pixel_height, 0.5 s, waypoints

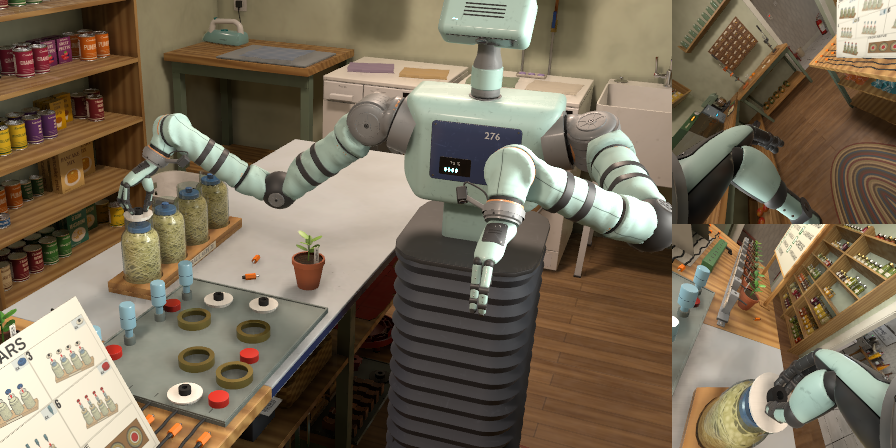R -451 698 1733, 0 100 0, -88 0 -47, 18, tips 13 24 104, 18 54 105, 3 55 105. L 243 579 1108, 0 100 0, 34 0 94, 81, tips 13 10 103, 18 -89 104, 3 -90 105. Base. Camera 901, 1 39 92, 100 -2 0

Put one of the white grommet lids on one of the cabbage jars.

R138211195500500500501t500499500i500501500m500501500 L482293322500500500500 B500500500
